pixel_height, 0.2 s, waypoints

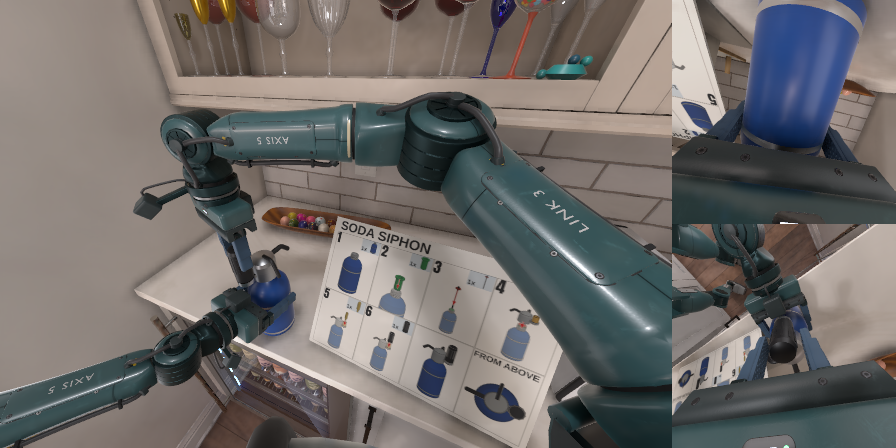R -179 279 306, 0 100 0, -74 0 67, 45. L -145 422 350, 52 21 83, -85 0 53, 90. Base. Camera 528, 0 56 83, 100 0 0

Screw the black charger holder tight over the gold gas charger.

R237256249500444500500 L274288106500499500485 B500500500
